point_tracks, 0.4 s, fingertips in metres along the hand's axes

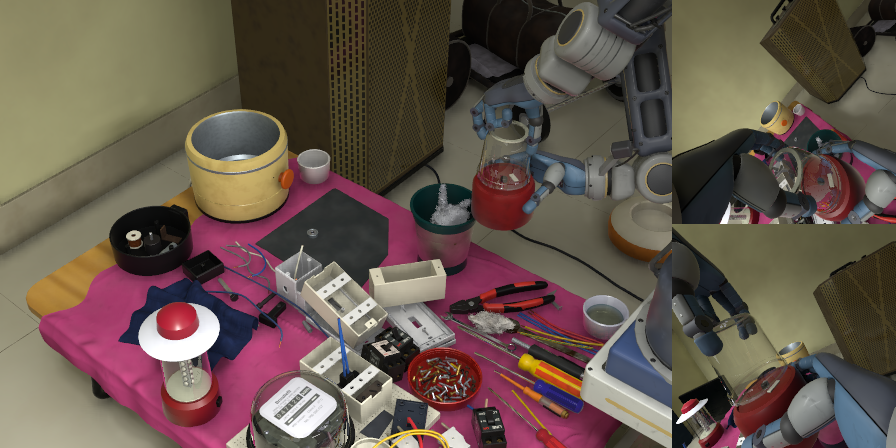R 245 -52 1359, -85 46 -26, -51 -58 64, 81, tips 13 -10 103, 17 86 105, 3 85 106, -11 84 102. L 236 -118 1297, 2 77 64, 77 39 -50, 56, tips 13 -5 105, 20 -73 106, 5 -74 105, -8 -36 47. Camera 1300, -2 -77 -63
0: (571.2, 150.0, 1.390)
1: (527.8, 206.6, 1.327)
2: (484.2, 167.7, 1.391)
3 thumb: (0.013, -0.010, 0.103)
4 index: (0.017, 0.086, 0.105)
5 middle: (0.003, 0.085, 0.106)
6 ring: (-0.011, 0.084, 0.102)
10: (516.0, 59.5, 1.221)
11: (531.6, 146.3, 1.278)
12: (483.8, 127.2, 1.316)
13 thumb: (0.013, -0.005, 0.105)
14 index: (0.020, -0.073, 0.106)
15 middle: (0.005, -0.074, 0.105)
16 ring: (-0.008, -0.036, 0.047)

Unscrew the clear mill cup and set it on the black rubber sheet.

0: (571.3, 149.7, 1.389)
1: (525.1, 203.8, 1.330)
2: (486.8, 169.6, 1.387)
3 thumb: (0.012, 0.017, 0.105)
4 index: (0.016, 0.062, 0.108)
5 middle: (0.004, 0.072, 0.106)
6 ring: (-0.011, 0.075, 0.103)
10: (511.8, 47.0, 1.215)
11: (521.0, 134.3, 1.273)
12: (486.4, 116.6, 1.308)
13 thumb: (0.015, -0.041, 0.098)
14 index: (0.018, -0.053, 0.104)
15 middle: (0.005, -0.055, 0.101)
